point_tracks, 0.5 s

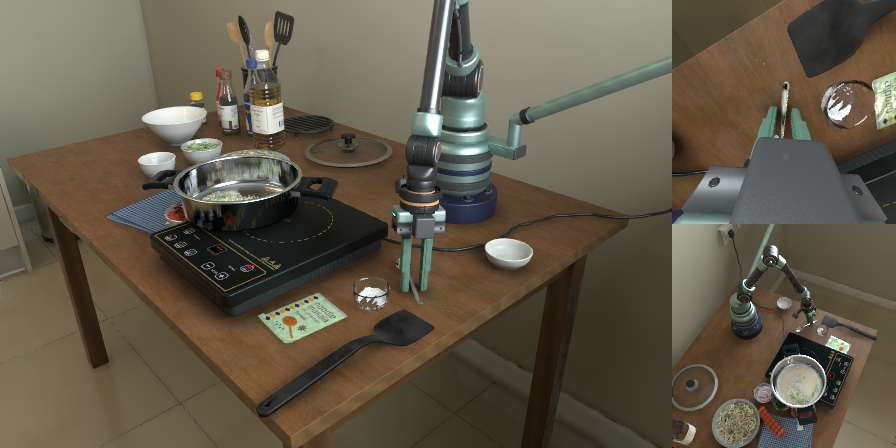R 134 102 986, -2 94 35, -99 3 -14, 20. Camera 556, -3 -89 -45
0: (417.4, 216.8, 0.944)
1: (424.1, 281.7, 0.989)
2: (401.3, 282.8, 0.984)

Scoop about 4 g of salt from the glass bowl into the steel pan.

0: (413.1, 189.8, 0.925)
1: (430.2, 260.2, 0.960)
2: (387.6, 254.1, 0.980)
